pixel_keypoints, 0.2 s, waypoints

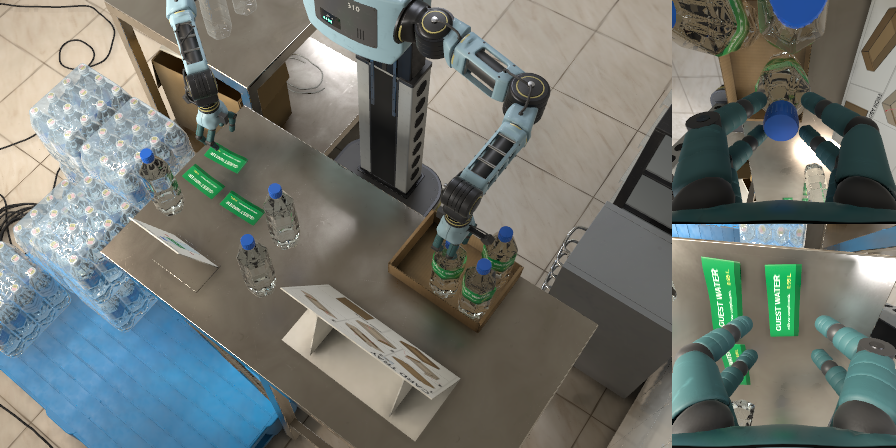R -328 -250 2099, 5 47 88, 54 -76 37, 56, tips 19 -36 131, 19 36 132, -19 36 131, -19 -36 131. L 272 45 1748, 5 46 89, -60 72 -34, 30, tips 19 23 131, 19 -23 131, -19 -23 131, -19 24 131. Base. Camera 1840, -5 -47 -88

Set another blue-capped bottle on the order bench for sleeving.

R374327500374382499392349501t500500500i500500500m500500500r500500500 L618491500609537501619517500t500500500i500500500m500500500r500500500 B500500500
